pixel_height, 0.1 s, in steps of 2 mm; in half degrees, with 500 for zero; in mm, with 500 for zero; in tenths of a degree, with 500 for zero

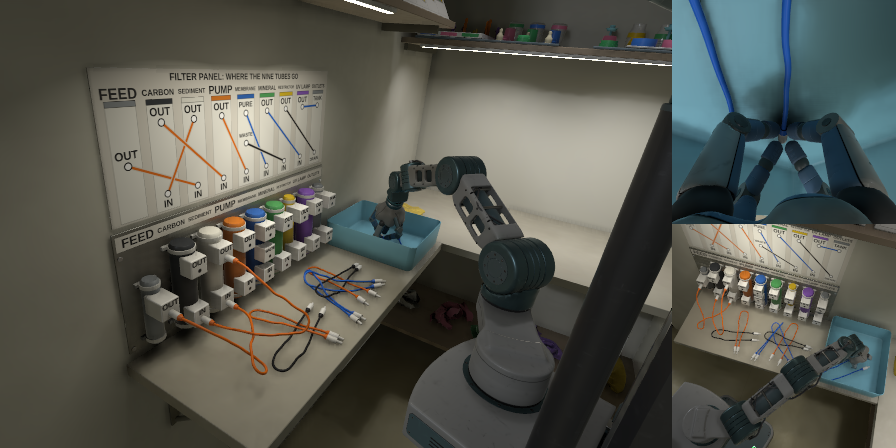R 220 595 1311, -9 91 41, -82 -30 49, 17, tips 0 -21 155, 18 0 154, 0 15 153, -16 0 153. Base. Camera 1472, 3 40 92, 100 -8 0

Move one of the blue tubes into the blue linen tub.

R381232440500500500499t500495503i507500504m500510504r490500504 B500500500
